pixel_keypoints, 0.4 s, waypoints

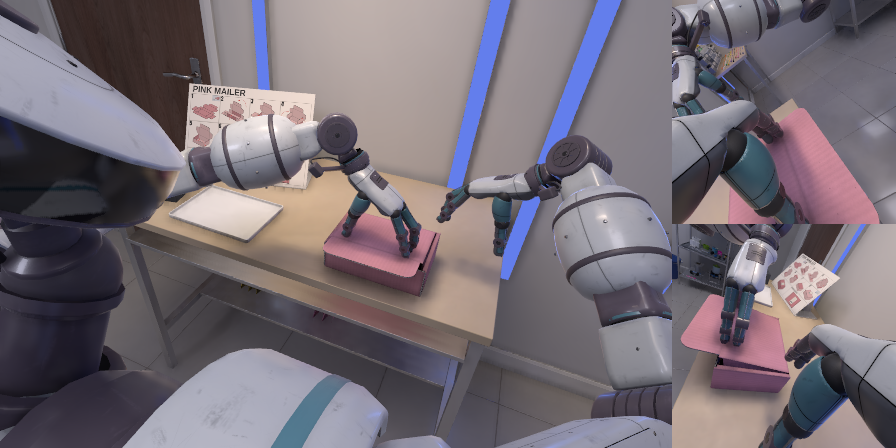R 302 17 873, -19 81 55, -68 -52 52, 119, tips 21 -14 152, 30 130 154, 6 129 155. L 91 35 873, -4 81 59, -91 -27 31, 119, tips 21 14 152, 30 -129 153, 6 -131 154. Base. Camera 1445, 4 -81 -58

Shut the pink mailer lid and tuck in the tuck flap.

R621415543619510498590469546t500500500i500500500m500501500 L545454501512510500567535503t500500500i500500500m500501500 B500500500
